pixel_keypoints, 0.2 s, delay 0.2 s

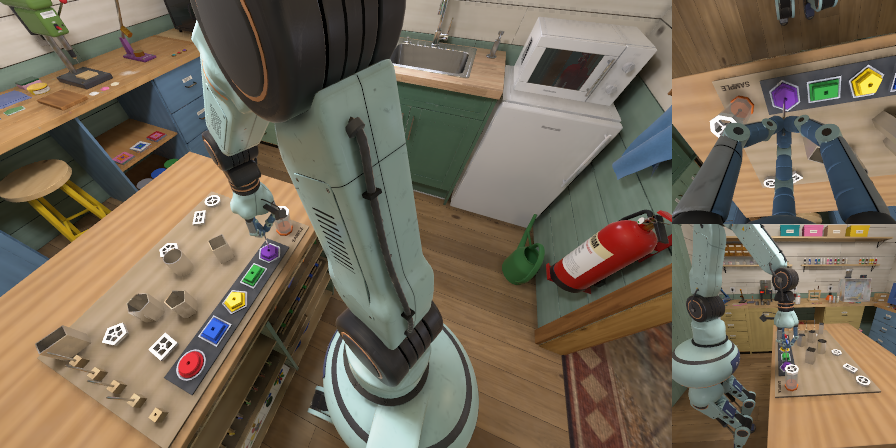R -191 13 664, 0 62 79, -90 34 -27, 0, tips 0 -8 146, 6 4 146, -7 4 146. Base. Camera 669, 0 -62 -78

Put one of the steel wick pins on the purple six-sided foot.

R414459504428506502423508505t500503499i495498497m504497498 B500500500
